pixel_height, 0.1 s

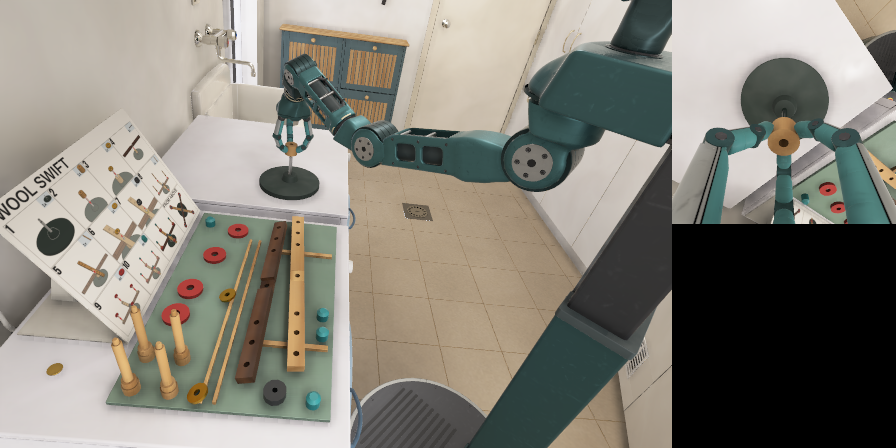R -73 494 1044, -1 100 1, 23 1 -97, 27, tips 0 -22 152, 19 11 151, -18 11 152. Base. Camera 621, 7 58 81, 99 -12 0

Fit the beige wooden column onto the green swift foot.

R290148118500500500485t500532480i464477471m537478470 B500500500
